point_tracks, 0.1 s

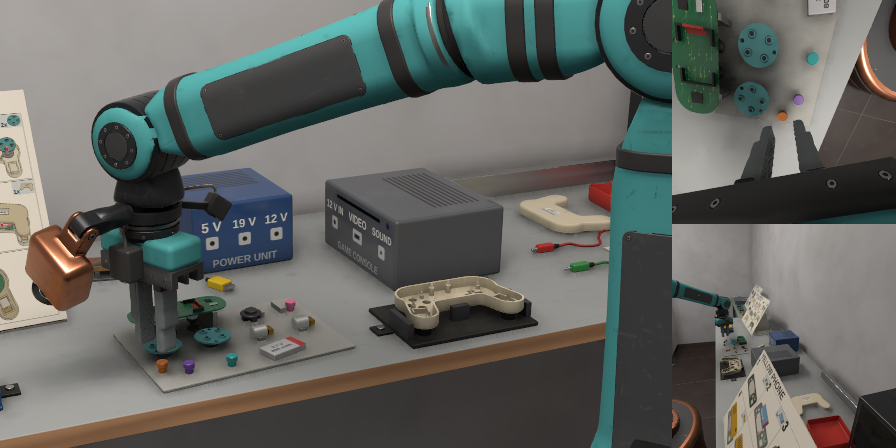R -197 122 1175, 0 95 32, 78 20 -59, 24. Camera 542, 1 -95 -32
0: (148.7, 230.5, 1.137)
1: (141.1, 329.2, 1.188)
2: (168.4, 339.7, 1.162)

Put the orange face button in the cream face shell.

0: (148.9, 244.5, 1.141)
1: (141.3, 342.2, 1.192)
2: (168.5, 353.0, 1.166)
